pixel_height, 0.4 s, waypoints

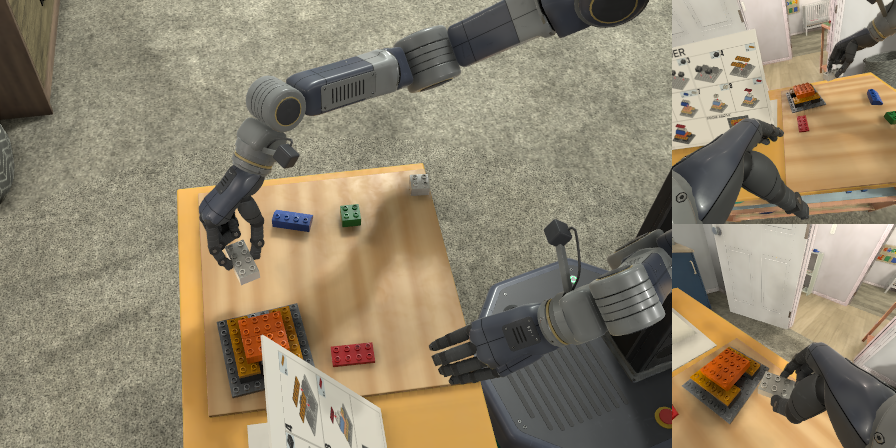R -147 1010 671, 19 89 -41, -91 0 -42, 14, tips 15 27 124, 15 68 125, 7 43 64, -10 41 57, -21 41 52. L 188 984 523, -16 91 39, 92 0 38, 96, tips 15 12 123, 21 -106 124, 4 -106 125, -13 -107 122, -28 -104 102. Base. Camera 1103, 0 81 59, 100 0 0

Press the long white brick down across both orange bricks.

R245305108500516500486t501515496i502486496m500502498r499502499l500500500 L475334119 B500500500
